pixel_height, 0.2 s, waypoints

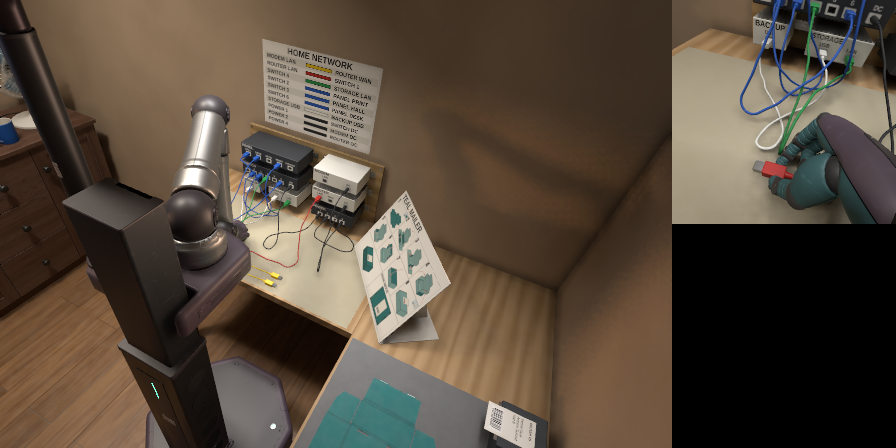R -311 982 1042, -38 89 25, 54 0 84, 4, tips 15 32 125, 16 58 126, 7 44 66, -9 40 58, -21 40 53. Base. Camera 997, 6 64 76, 100 -9 0

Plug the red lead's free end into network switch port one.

R228236023500500500496t502520493i504481492m500500498r500501499l500501499 B500500500
